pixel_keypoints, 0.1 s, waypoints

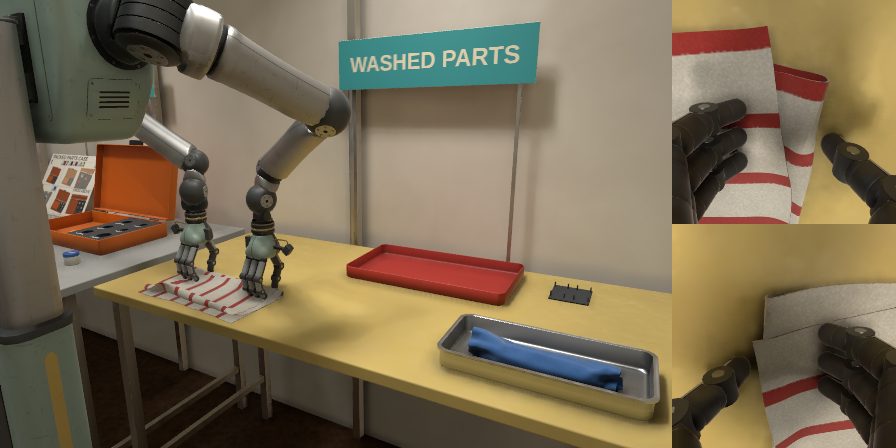R -182 165 1261, 1 97 23, -54 20 -82, 50, tips 0 -35 145, 23 33 146, 0 33 146, -23 33 146. L -390 135 1396, 1 97 24, 54 -21 81, 56, tips 0 38 145, 23 -36 146, 0 -36 146, -23 -36 146. Base. Camera 1281, -2 -97 -24

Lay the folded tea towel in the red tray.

R426529498436588496422600502t500505500i500495500m500495500r500495500 L360509498372564496355574502t500496500i500505500m500504500r500505500 B500501500
